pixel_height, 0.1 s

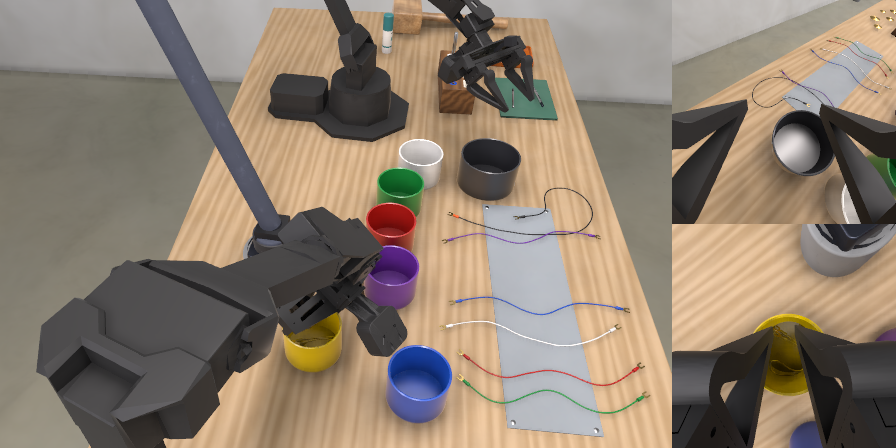R -49 631 481, -34 91 26, 65 3 76, 20. L 308 548 870, 47 57 -67, -80 -6 -60, 66. Camera 706, 0 70 72, 100 0 0

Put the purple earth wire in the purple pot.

R301296105506499507505 L514100158
